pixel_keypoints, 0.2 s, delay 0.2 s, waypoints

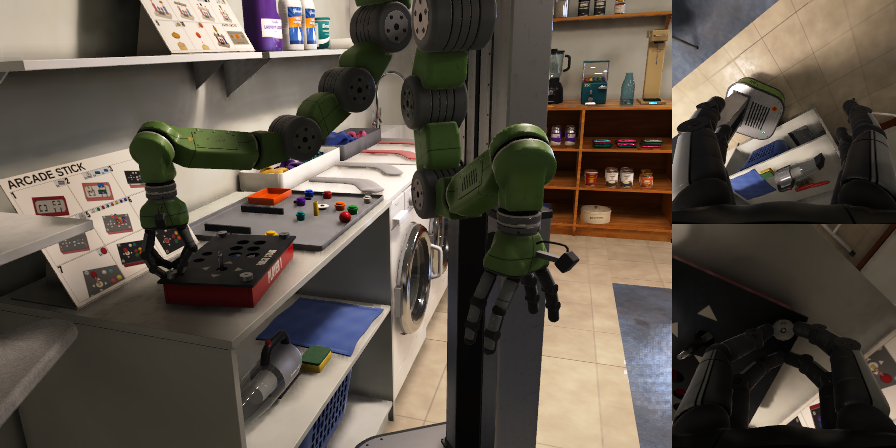R -338 90 1150, 4 96 29, -97 11 -21, 19, tips 17 -18 146, 18 17 147, -18 5 142, -18 -5 142. L 266 151 839, 5 95 29, -81 21 -55, 126, tips 18 74 147, 18 -74 147, -18 -74 147, -18 74 147. Base. Camera 477, -5 -96 -29

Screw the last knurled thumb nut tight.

R328480501348562501325566500t500497500i500503500m500504501r500496501 L679536500643671500704627500 B500500500
